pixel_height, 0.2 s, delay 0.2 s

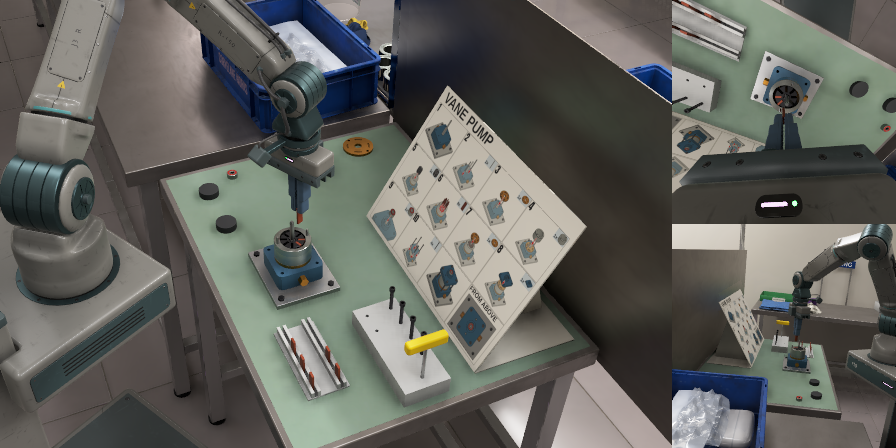R -50 891 1095, 0 100 0, -79 0 61, 3. Base. Camera 1047, 1 65 76, 100 -1 0

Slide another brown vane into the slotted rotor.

R298212130501510500497 B500500500
